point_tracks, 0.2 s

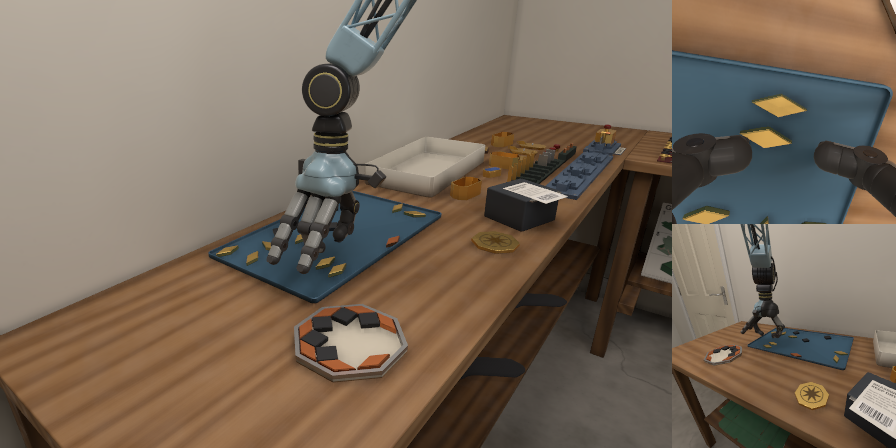R -12 38 867, -2 94 34, -52 28 -80, 44, tips 0 -35 158, 30 124 157, 0 32 161, -30 125 157. Camera 445, -2 -91 -41
0: (329.2, 180.4, 0.826)
1: (337.2, 237.9, 0.892)
2: (318.8, 248.9, 0.841)
3: (0.000, -0.035, 0.158)
4: (0.030, 0.124, 0.157)
5: (0.000, 0.032, 0.161)
6: (-0.030, 0.125, 0.157)

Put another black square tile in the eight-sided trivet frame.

0: (328.7, 168.9, 0.888)
1: (333.9, 223.0, 0.958)
2: (323.5, 233.7, 0.900)
4: (0.030, 0.125, 0.157)
5: (0.000, 0.032, 0.160)
